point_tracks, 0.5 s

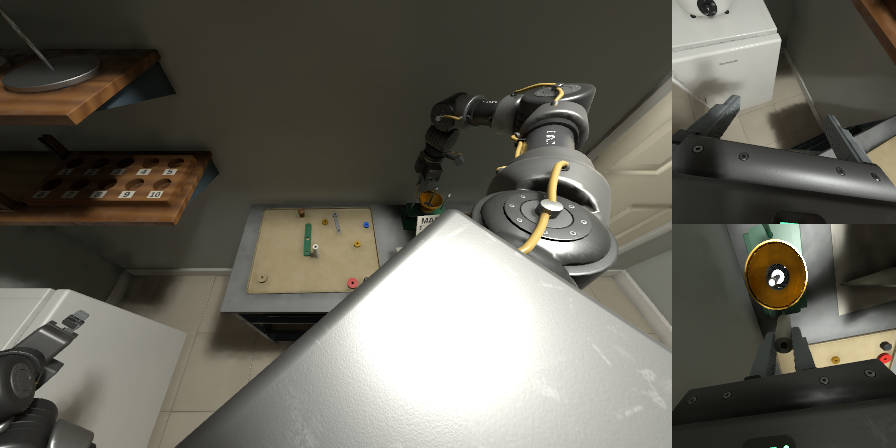R 321 -144 849, 0 59 81, 3 81 -59, 21. L -547 226 422, -61 10 79, 54 -68 50, 110. Base. Head -41 54. Camera 811, 0 -59 -81
0: (430.7, 159.0, 0.752)
1: (418.4, 181.1, 0.861)
2: (421.1, 188.8, 0.837)
10: (10.8, 369.2, 0.327)
11: (82.6, 312.6, 0.454)
12: (0.2, 378.5, 0.389)
base: (0.000, 0.000, 0.000)
head: (-0.708, 0.939)

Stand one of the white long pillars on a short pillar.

0: (425.5, 171.6, 0.796)
1: (414.7, 192.1, 0.902)
2: (416.6, 197.7, 0.885)
10: (10.9, 369.2, 0.327)
11: (82.7, 312.5, 0.454)
12: (0.2, 378.4, 0.389)
